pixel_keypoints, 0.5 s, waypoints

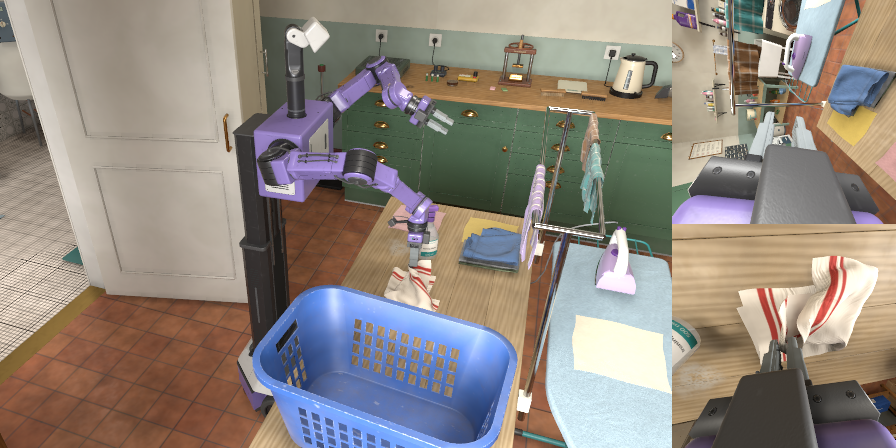R 271 130 1950, -2 92 39, -24 37 -90, 13. L 382 -336 1931, 85 52 -4, -39 70 60, 28. Base. Camera 2032, -1 -85 -53

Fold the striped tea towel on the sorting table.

R576499446574544449574549454 L580327500 B500500500
